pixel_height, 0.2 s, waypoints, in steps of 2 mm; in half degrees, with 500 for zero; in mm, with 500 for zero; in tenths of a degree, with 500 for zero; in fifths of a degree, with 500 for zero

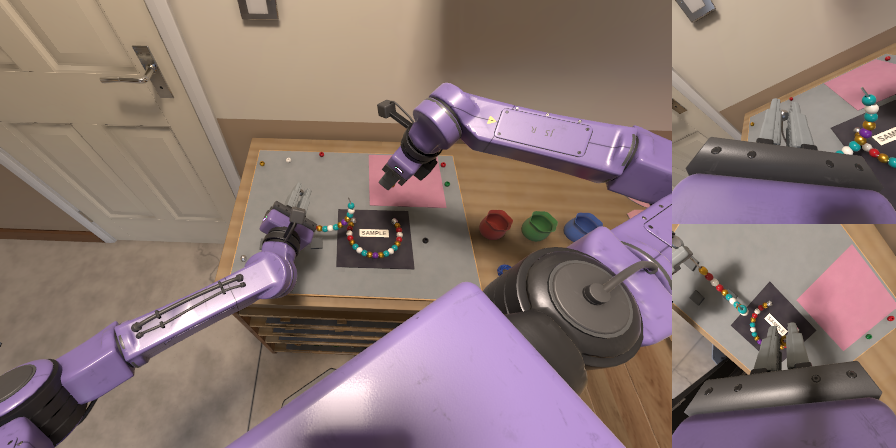R 113 505 424, -24 95 22, 60 -4 80, 14. L -76 533 409, 18 14 97, 81 54 -23, 13. Base. Head -32 58. Camera 1505, 0 85 53, 100 0 0

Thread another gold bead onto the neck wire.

R357182496499517491487 L300192486500500500487
